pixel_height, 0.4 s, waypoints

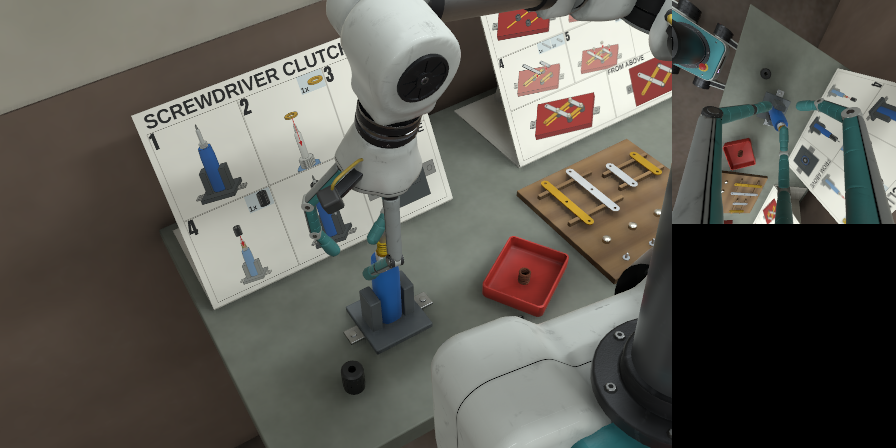R -34 608 545, -19 97 12, -38 -19 91, 43, tips 0 -28 199, 24 14 199, -24 14 200. Camera 816, -7 71 70, 100 10 0

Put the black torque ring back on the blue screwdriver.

R347311149499448483501t500500500i500500500m500501500
